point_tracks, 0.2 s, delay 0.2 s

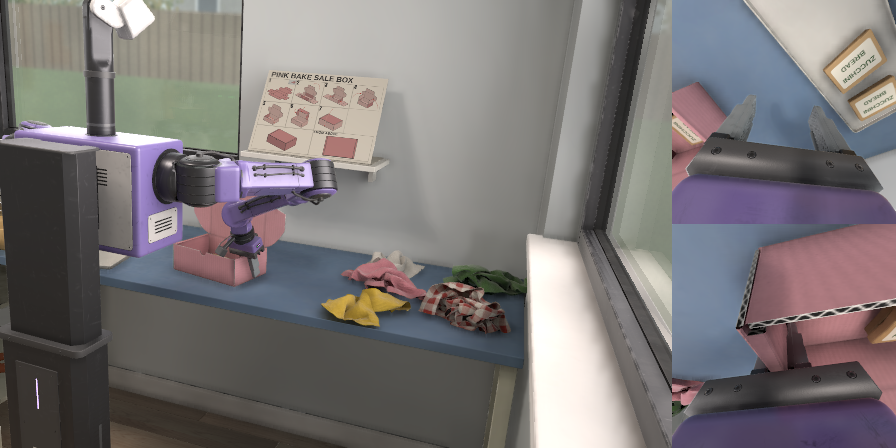R -254 143 1773, 12 83 55, -87 -17 46, 13. L -600 -12 1920, -7 97 25, -47 -25 85, 75. Base. Camera 629, 7 -96 -25
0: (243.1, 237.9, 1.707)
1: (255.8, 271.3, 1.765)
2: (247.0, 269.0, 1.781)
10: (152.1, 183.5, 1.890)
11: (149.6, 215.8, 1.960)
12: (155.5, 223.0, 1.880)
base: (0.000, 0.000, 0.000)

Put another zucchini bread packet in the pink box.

0: (243.0, 238.0, 1.708)
1: (255.2, 271.1, 1.767)
2: (247.7, 269.2, 1.780)
10: (126.7, 185.3, 1.966)
11: (132.9, 216.5, 2.042)
12: (122.0, 223.3, 1.951)
